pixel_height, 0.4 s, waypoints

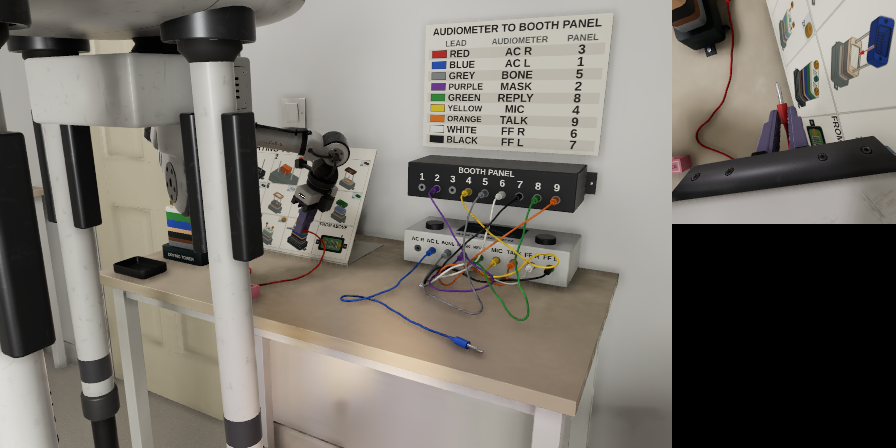R -88 353 1309, -37 89 27, 58 -1 82, 12. Base. Camera 438, 0 26 97, 100 1 0

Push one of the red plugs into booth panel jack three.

R338221114500541500488 B500500500
